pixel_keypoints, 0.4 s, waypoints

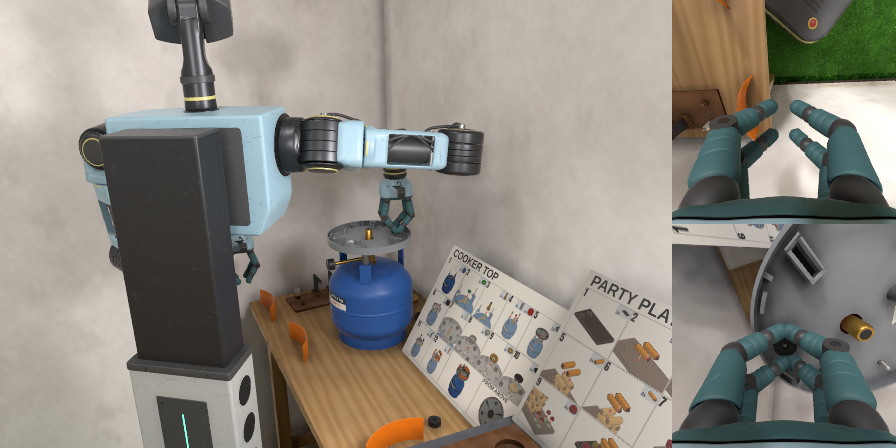R 158 7 1485, 6 95 31, -99 9 -7, 0, tips 19 -4 129, 19 5 130, -19 8 132, -19 2 127. L -263 148 1592, 5 95 30, -94 15 -30, 12, tips 18 14 131, 19 -14 131, -19 -14 131, -19 14 131. Base. Camera 1466, -5 -95 -31

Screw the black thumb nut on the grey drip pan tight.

R557436501562503495555502505t499527481i500462466m500456460r500534469 L401517500401579501409576499i500500500m500500500r500500500 B500500500
